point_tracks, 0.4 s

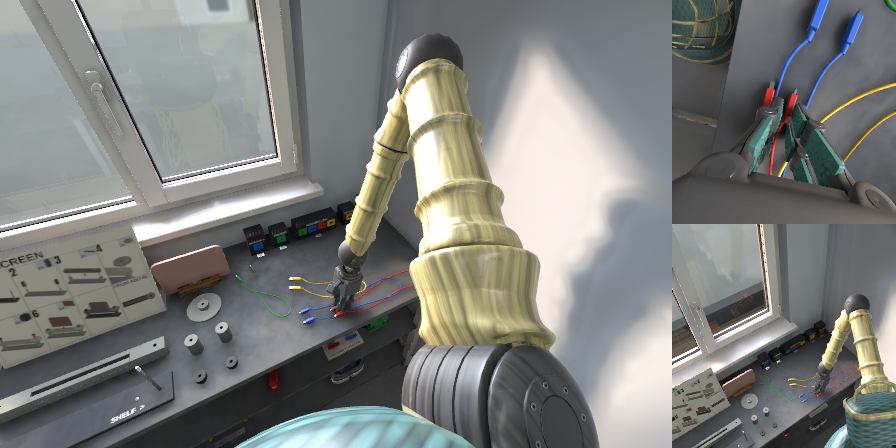R 20 266 947, -13 80 59, -48 -57 67, 15. Camera 844, 0 -75 -66
0: (346.4, 278.1, 0.876)
1: (343.5, 306.5, 0.936)
2: (338.4, 298.6, 0.959)

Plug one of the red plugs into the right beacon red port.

0: (346.8, 278.2, 0.878)
1: (342.7, 304.7, 0.943)
2: (339.8, 300.1, 0.956)
